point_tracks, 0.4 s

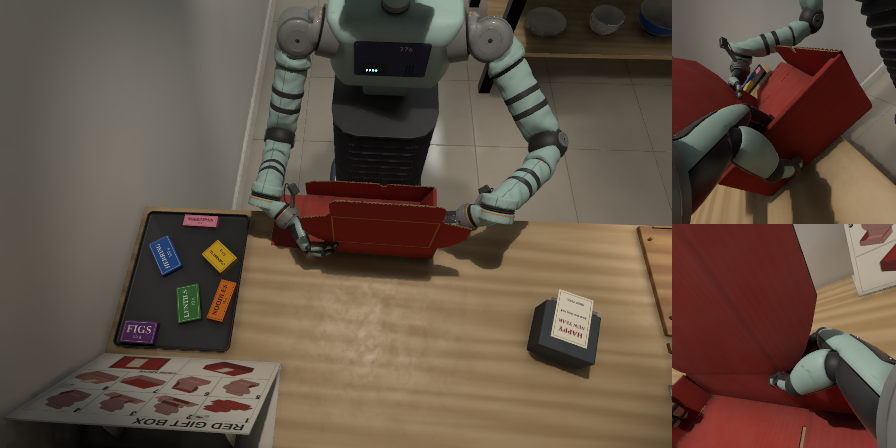R -6 47 1084, 95 15 27, -6 95 -32, 0, tips 13 34 104, 18 42 105, 2 44 105. L 241 17 1134, -13 42 90, 99 13 8, 22, tips 13 -24 103, 18 -58 105, 4 -59 105. Base. Camera 1924, -3 -44 -90
0: (284.6, 235.1, 1.052)
1: (332.9, 238.2, 1.087)
2: (332.4, 246.0, 1.081)
3: (0.013, 0.034, 0.104)
4: (0.018, 0.042, 0.105)
5: (0.002, 0.044, 0.105)
10: (445.2, 208.4, 1.027)
11: (436.8, 230.5, 1.136)
12: (421.0, 228.5, 1.133)
13: (0.013, -0.024, 0.103)
14: (0.018, -0.058, 0.105)
15: (0.004, -0.059, 0.105)
base: (0.000, 0.000, 0.000)

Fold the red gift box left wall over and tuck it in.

0: (284.6, 235.5, 1.054)
1: (332.7, 238.6, 1.090)
2: (332.2, 246.4, 1.084)
3: (0.017, 0.068, 0.082)
4: (0.015, 0.020, 0.091)
5: (0.004, 0.031, 0.097)
10: (450.9, 209.1, 1.027)
11: (434.7, 230.3, 1.135)
12: (425.4, 228.7, 1.131)
13: (0.014, -0.033, 0.101)
14: (0.018, -0.047, 0.103)
15: (0.003, -0.053, 0.103)
